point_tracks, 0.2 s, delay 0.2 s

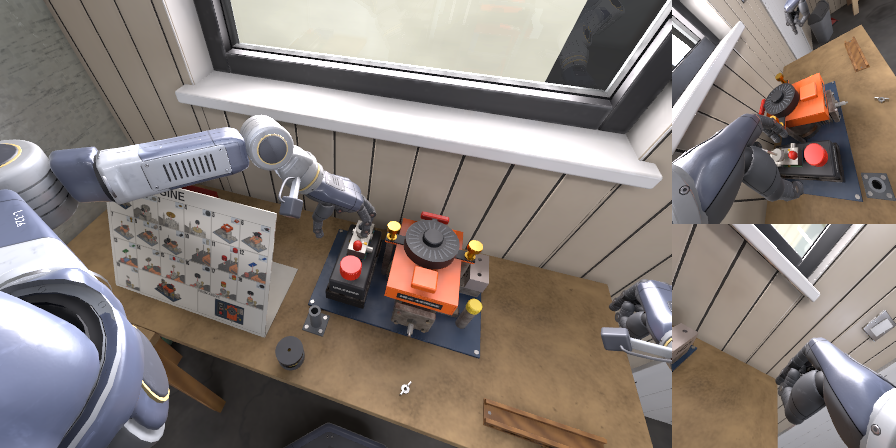R 490 146 530, 19 31 93, 39 -90 22, 0, tips 21 44 80, 17 48 125, 6 44 74, -10 40 66, -22 38 60. L 12 13 605, 0 64 76, -99 11 -9, 72, tips 15 -3 124, 24 -90 126, 6 -90 125, -10 -40 66, -22 -40 59. Base. Camera 688, 0 -65 -76
0: (675.1, 302.2, 0.418)
1: (615.4, 312.5, 0.528)
2: (617.5, 301.5, 0.532)
3: (0.021, 0.044, 0.080)
4: (0.017, 0.048, 0.125)
5: (0.006, 0.044, 0.074)
6: (-0.010, 0.040, 0.066)
7: (-0.022, 0.038, 0.060)
10: (342.0, 184.8, 0.514)
11: (317.8, 231.9, 0.601)
12: (363.5, 227.0, 0.610)
13: (0.015, -0.003, 0.124)
14: (0.024, -0.090, 0.126)
15: (0.006, -0.090, 0.125)
16: (-0.010, -0.040, 0.066)
17: (-0.022, -0.040, 0.059)
base: (0.000, 0.000, 0.000)

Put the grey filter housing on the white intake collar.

0: (674.8, 302.2, 0.419)
1: (615.2, 312.5, 0.528)
2: (617.3, 301.5, 0.533)
5: (0.006, 0.044, 0.075)
10: (317.7, 235.1, 0.516)
11: (297.3, 271.7, 0.609)
12: (343.5, 273.1, 0.606)
14: (0.024, -0.091, 0.126)
17: (-0.021, -0.040, 0.059)
